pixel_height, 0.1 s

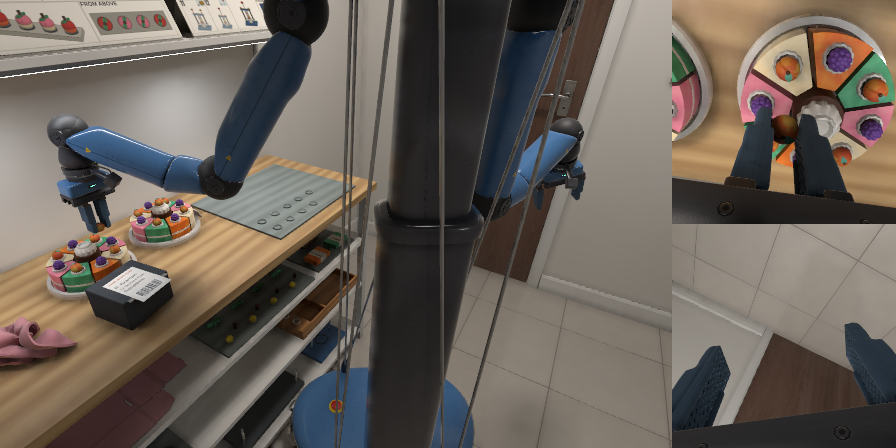R 632 508 1008, 28 93 23, -96 29 -1, 94. L -563 474 804, -4 100 1, -51 -1 -86, 21. Base. Camera 603, 0 51 86, 100 0 0

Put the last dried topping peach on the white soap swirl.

R556198094 L082229127499500497495 B500500500
